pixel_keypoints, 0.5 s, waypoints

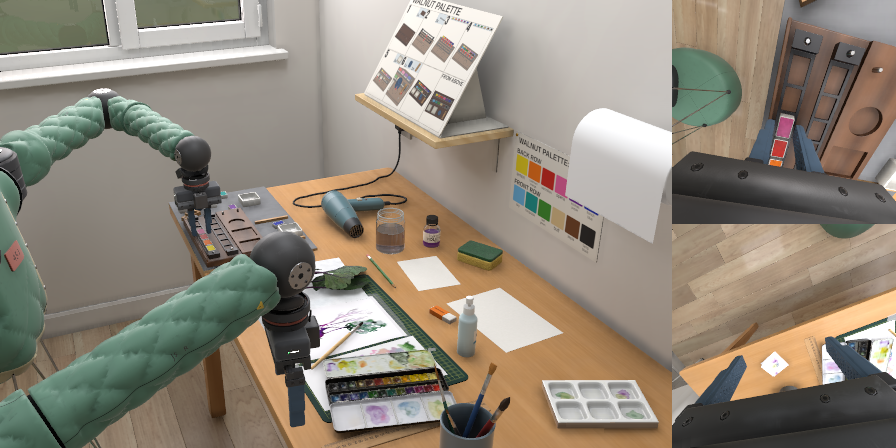R -68 242 1052, 2 90 43, -24 -41 88, 110. L -350 14 1883, 2 90 43, 92 -18 34, 27. Base. Camera 857, -2 -90 -43

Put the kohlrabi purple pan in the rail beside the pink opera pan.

R449642500 L372413528384473528367478528 B500500500
